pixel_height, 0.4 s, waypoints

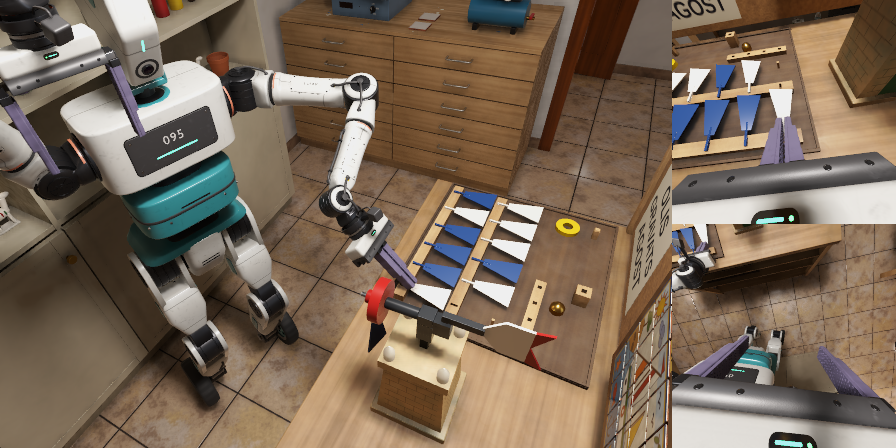R -408 372 597, 0 100 0, -75 0 -66, 128. L 109 838 665, 62 71 -35, -49 0 -87, 4. Base. Camera 888, -5 69 72, 100 8 0

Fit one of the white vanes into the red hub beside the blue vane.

R095144516 L406270094512516489497 B500500500
